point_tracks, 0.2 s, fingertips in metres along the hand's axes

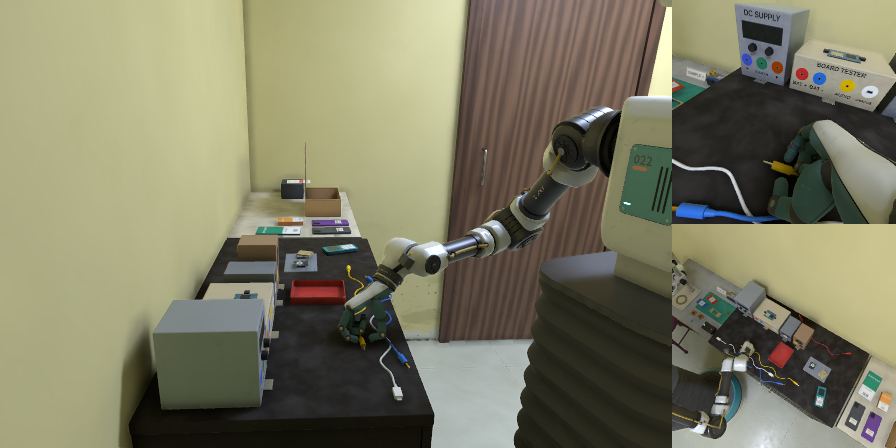R 60 261 979, 4 98 -20, -99 2 -10, 11, tips 17 28 106, 17 65 108, 6 44 74, -10 40 66, -22 39 59. Base. Camera 538, 1 -96 -30
0: (360.1, 287.4, 1.004)
1: (369.9, 342.8, 0.981)
2: (355.7, 343.4, 0.978)
3 thumb: (0.017, 0.028, 0.106)
4 index: (0.017, 0.065, 0.108)
5 middle: (0.006, 0.044, 0.074)
6 ring: (-0.010, 0.040, 0.066)
7 little: (-0.022, 0.039, 0.059)
base: (0.000, 0.000, 0.000)

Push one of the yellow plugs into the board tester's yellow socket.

0: (360.0, 288.4, 1.004)
1: (369.8, 343.7, 0.982)
2: (355.6, 344.3, 0.978)
7 little: (-0.021, 0.039, 0.059)
